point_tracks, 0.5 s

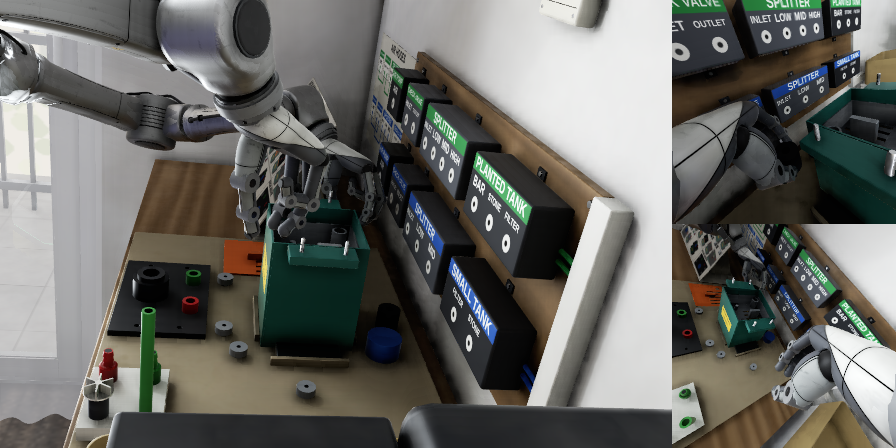R -76 -1 737, -20 91 35, 72 -11 69, 22, tips 15 32 134, 26 70 135, 7 70 135, -11 44 71. L 28 -12 1185, 0 100 -3, -95 1 31, 30, tips 15 -27 134, 26 -73 135, 7 -72 135, -11 -45 61. Base. Camera 623, 14 -90 -40
0: (285.2, 116.1, 0.695)
1: (250.6, 224.1, 0.722)
2: (280.7, 220.1, 0.751)
3: (0.015, 0.032, 0.134)
4: (0.026, 0.070, 0.135)
5: (0.007, 0.070, 0.135)
6: (-0.011, 0.044, 0.071)
10: (351.0, 148.8, 1.188)
11: (337.5, 216.6, 1.192)
12: (364.4, 216.3, 1.177)
13: (0.015, -0.027, 0.134)
14: (0.026, -0.073, 0.135)
15: (0.007, -0.072, 0.135)
16: (-0.011, -0.045, 0.061)
base: (0.000, 0.000, 0.000)

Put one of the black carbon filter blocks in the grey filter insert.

0: (285.1, 116.1, 0.694)
1: (250.6, 224.1, 0.722)
2: (280.5, 220.1, 0.751)
5: (0.006, 0.070, 0.135)
10: (354.1, 96.8, 1.123)
11: (341.9, 168.2, 1.126)
12: (361.6, 168.0, 1.113)
13: (0.015, -0.043, 0.130)
14: (0.025, -0.065, 0.133)
15: (0.007, -0.064, 0.132)
16: (-0.011, -0.046, 0.060)
